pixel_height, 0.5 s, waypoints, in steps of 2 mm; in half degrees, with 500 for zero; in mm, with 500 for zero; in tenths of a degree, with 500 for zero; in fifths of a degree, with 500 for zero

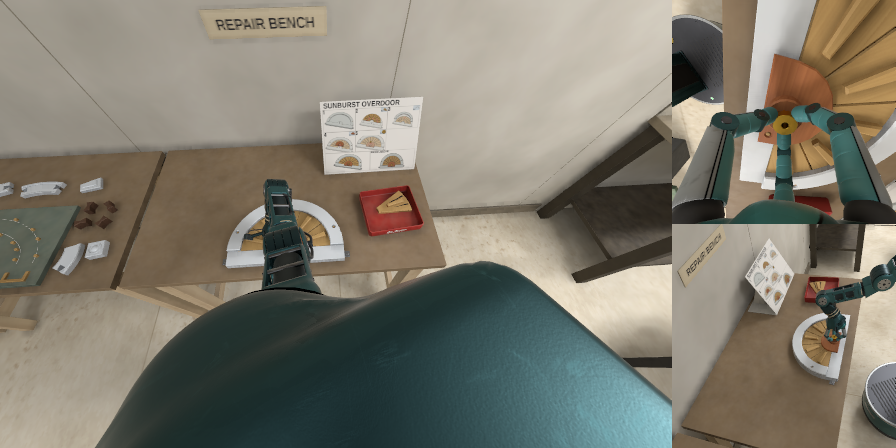R -189 814 376, 0 100 1, 20 -1 98, 22, tips 0 -17 151, 17 10 151, -18 11 151. Base. Head -37 61. Camera 1720, 0 87 49, 100 0 0

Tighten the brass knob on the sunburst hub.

R283243453499632501514t500538472i457475458m543475458 B500500500
